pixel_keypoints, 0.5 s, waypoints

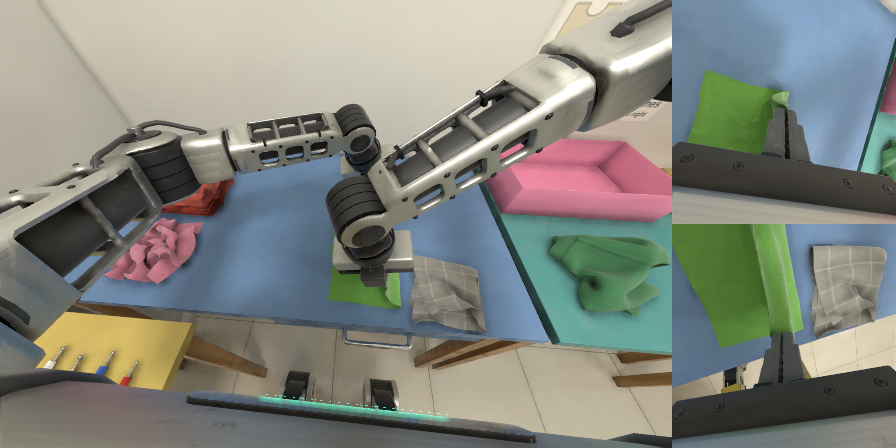R 81 93 412, 27 50 82, 96 -9 -27, 2. L 103 -95 558, 36 30 89, 93 -14 -33, 2. Base. Head 5 52. Camera 1277, 0 -62 -79

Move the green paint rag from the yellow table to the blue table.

R495553610512586581520585584 L504419591523456569518457565
